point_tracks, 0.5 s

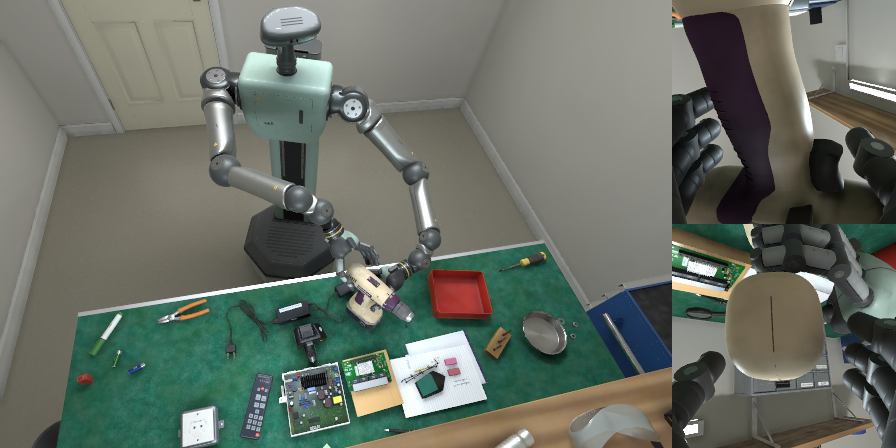R 78 149 1150, 52 79 31, 64 -60 47, 87, tips 0 -52 145, 23 52 147, 0 52 147, -23 52 147. L 92 229 1197, -83 45 -33, 55 58 -60, 91, tips 0 55 145, 23 -54 147, 0 -54 147, -23 -54 147. Camera 2083, 9 -56 -83
0: (340.0, 240.9, 1.114)
1: (349.4, 282.9, 1.125)
2: (370.4, 259.9, 1.176)
3: (0.000, -0.052, 0.145)
4: (0.023, 0.052, 0.147)
5: (0.000, 0.052, 0.147)
6: (-0.023, 0.052, 0.147)
10: (392.7, 275.6, 1.236)
11: (374.2, 306.5, 1.164)
12: (353.6, 282.6, 1.230)
13: (0.000, 0.055, 0.145)
14: (0.023, -0.054, 0.147)
15: (0.000, -0.054, 0.147)
16: (-0.023, -0.054, 0.147)

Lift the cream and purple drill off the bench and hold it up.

0: (346.4, 250.4, 1.127)
1: (356.2, 290.9, 1.140)
2: (375.3, 270.5, 1.185)
3: (0.000, -0.044, 0.145)
4: (0.023, 0.047, 0.147)
5: (0.000, 0.047, 0.147)
6: (-0.023, 0.047, 0.147)
10: (411.3, 263.7, 1.262)
11: (394.5, 293.3, 1.189)
12: (372.8, 270.1, 1.257)
13: (0.000, 0.056, 0.145)
14: (0.023, -0.055, 0.147)
15: (0.000, -0.055, 0.147)
16: (-0.023, -0.055, 0.147)
